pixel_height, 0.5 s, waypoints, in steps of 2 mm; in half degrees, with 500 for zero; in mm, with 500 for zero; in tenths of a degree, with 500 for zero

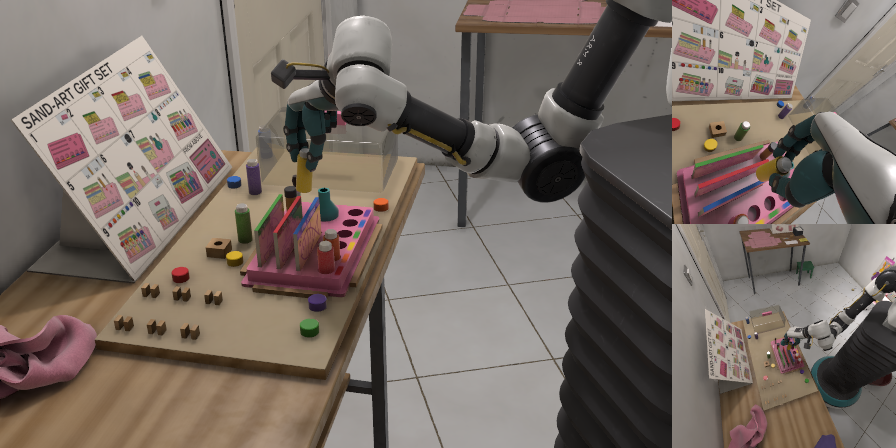R -70 510 1138, -13 99 3, -47 -9 88, 17, tips 15 29 124, 23 61 125, 6 61 125, -10 42 56, -22 41 51. Base. Camera 1541, -2 48 88, 100 5 0

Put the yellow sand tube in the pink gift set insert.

R340202478500516503485t501511497i499495499m500495498r500501500l501499501 B500500500
